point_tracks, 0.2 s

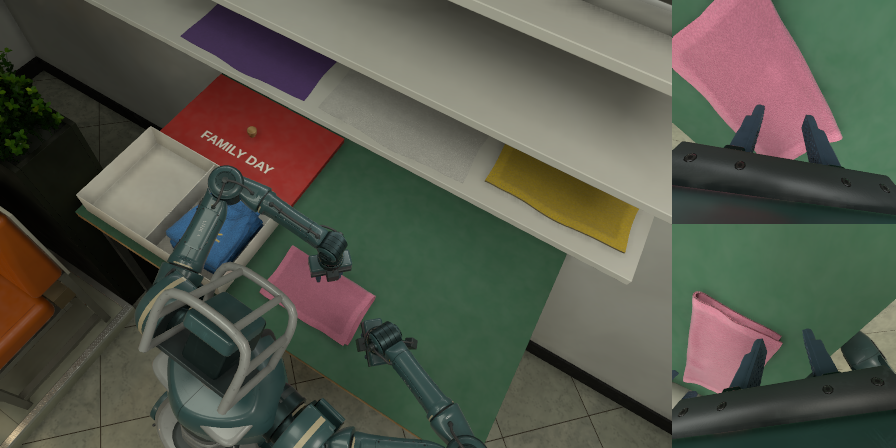R 84 326 1346, -14 31 94, 17 94 -28, 46. L -22 148 1429, -6 44 90, 98 -16 14, 48. Base. Camera 1420, 5 -49 -87
0: (376.0, 340.6, 1.233)
1: (363.9, 332.2, 1.355)
2: (368.5, 357.1, 1.337)
10: (329.4, 259.1, 1.322)
11: (338.9, 272.9, 1.434)
12: (315.7, 277.1, 1.424)
base: (0.000, 0.000, 0.000)

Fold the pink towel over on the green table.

0: (374.8, 338.4, 1.237)
1: (361.1, 330.2, 1.358)
2: (369.5, 355.6, 1.340)
10: (340.6, 261.5, 1.321)
11: (349.9, 276.6, 1.432)
12: (325.2, 277.7, 1.426)
